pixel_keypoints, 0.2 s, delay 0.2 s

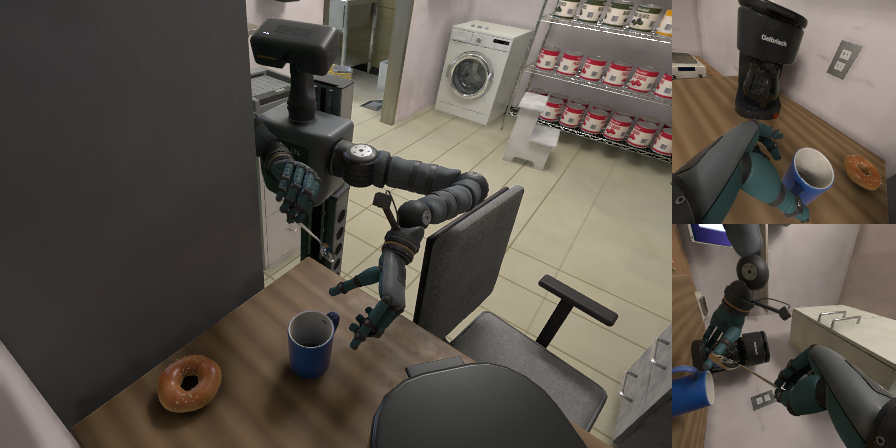R -75 -15 701, -14 82 -55, 73 -29 -62, 0, tips 15 40 124, 21 53 125, 4 54 125, -12 49 122, -28 51 109. L 17 158 667, -79 60 15, -32 -60 73, 84, tips 15 13 123, 19 -105 124, 4 -67 118, -12 -49 105, -21 -40 86. Camera 640, 7 -79 -61

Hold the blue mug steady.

R470413500453490502462483498t501513495i499491497m500493497r500500500l500500500 L565575500498599507521677493t500499500i502499500m500461508r499442517l493436516
